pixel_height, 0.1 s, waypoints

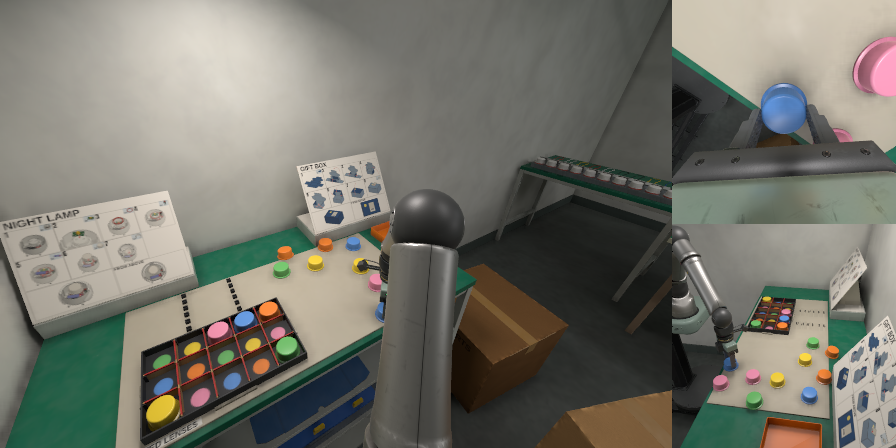R 159 662 595, 0 100 0, 24 0 97, 57. Base. Camera 708, 0 52 86, 100 0 0

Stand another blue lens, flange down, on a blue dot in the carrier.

R385298082501501500495 B500500500
